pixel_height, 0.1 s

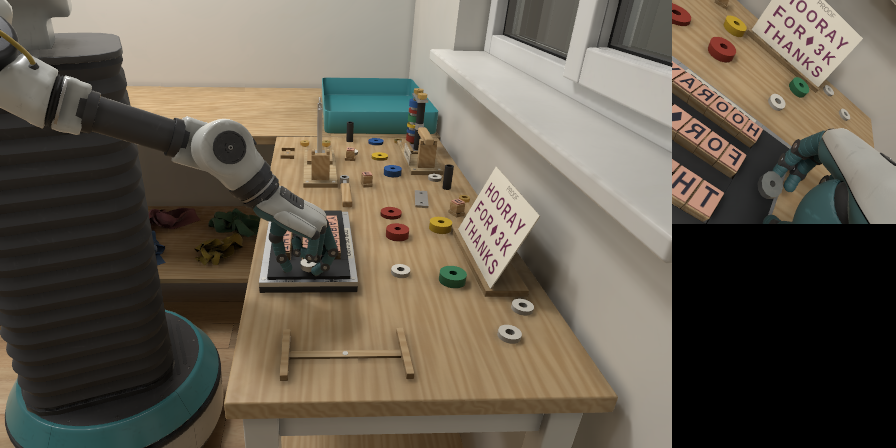R -44 426 673, 0 100 -1, 100 0 5, 32, tips 14 24 124, 25 74 126, 6 69 125, -10 40 62, -22 40 57. Base. Camera 473, 1 46 89, 100 -2 0

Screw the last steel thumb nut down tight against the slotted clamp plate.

R313263047500500500497t499500500i499494499m500500500r500501502l500500502 B500500500
